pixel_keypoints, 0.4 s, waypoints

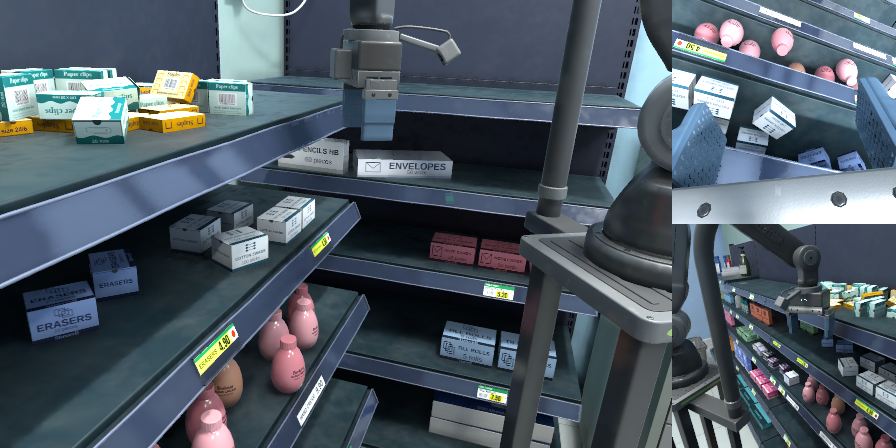R 39 -132 679, -4 94 34, 21 34 -92, 94. Camera 1102, 4 -94 -33

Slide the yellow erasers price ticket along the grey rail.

R537232474518370450530387508
